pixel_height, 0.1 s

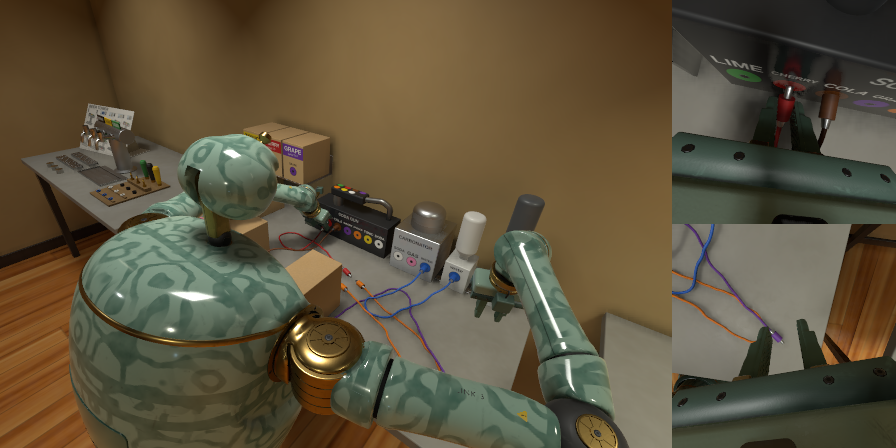R 359 530 526, 7 97 24, 96 0 -28, 30. L -19 681 1120, 34 82 46, 80 1 -60, 17. Base. Camera 732, 2 51 86, 100 -4 0

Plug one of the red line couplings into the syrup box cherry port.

R487312202 L324224055501500499484 B500500500
